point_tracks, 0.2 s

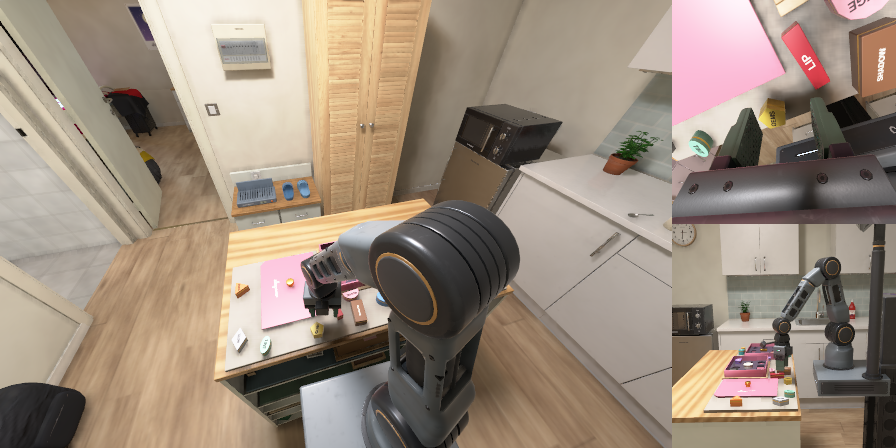R -33 242 638, 1 75 67, 100 0 -1, 52. Base. Camera 1581, 0 -75 -66
0: (321.1, 284.2, 0.558)
1: (310.7, 308.0, 0.638)
2: (336.0, 308.0, 0.637)
base: (0.000, 0.000, 0.000)

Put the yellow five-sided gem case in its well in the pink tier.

0: (314.8, 294.0, 0.540)
1: (304.7, 316.6, 0.621)
2: (330.6, 318.5, 0.617)
